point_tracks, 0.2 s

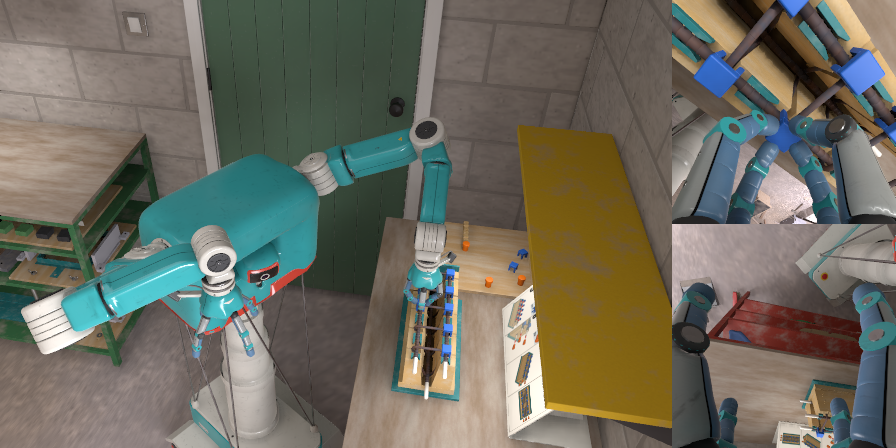R -217 212 1204, -1 78 63, 68 -45 57, 126, tips 0 -73 123, 72 0 123, 0 72 123, -72 0 123. L 221 199 1571, -1 78 62, 99 11 -12, 17, tips 0 15 123, 15 0 123, 0 -15 122, -15 0 123. Base. Camera 1287, 1 -78 -62
0: (218.5, 287.1, 1.128)
1: (195.1, 351.3, 1.162)
2: (253.2, 310.3, 1.245)
3: (0.000, -0.073, 0.123)
4: (0.072, 0.000, 0.123)
5: (0.000, 0.072, 0.123)
6: (-0.072, 0.000, 0.123)
10: (425.3, 265.4, 1.497)
11: (427.7, 300.7, 1.569)
12: (413.5, 299.0, 1.573)
13: (0.000, 0.015, 0.123)
14: (0.015, 0.000, 0.123)
15: (0.000, -0.015, 0.122)
16: (-0.015, 0.000, 0.123)
base: (0.000, 0.000, 0.000)

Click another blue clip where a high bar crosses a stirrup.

0: (218.2, 287.0, 1.128)
1: (194.8, 351.2, 1.162)
2: (253.0, 310.2, 1.246)
10: (425.2, 266.0, 1.498)
11: (424.7, 301.0, 1.571)
12: (416.2, 299.9, 1.574)
13: (0.000, 0.009, 0.120)
14: (0.004, 0.000, 0.118)
15: (0.000, -0.006, 0.118)
16: (-0.004, 0.000, 0.118)
base: (0.000, 0.000, -0.001)
